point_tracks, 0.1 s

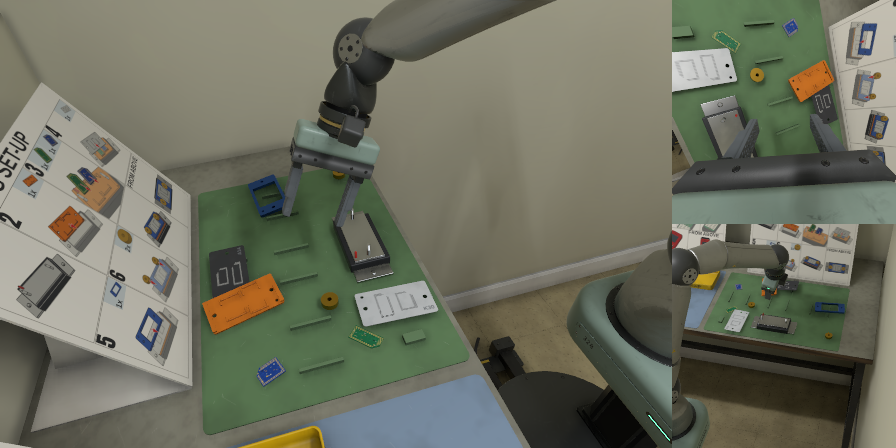R -31 -18 598, -29 86 41, -94 -19 -27, 69. Camera 498, -6 -74 -67
0: (338.4, 131.5, 0.549)
1: (342.5, 216.6, 0.610)
2: (283.9, 204.3, 0.586)

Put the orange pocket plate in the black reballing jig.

0: (330.6, 146.6, 0.544)
1: (326.3, 236.2, 0.589)
2: (270.2, 209.9, 0.590)
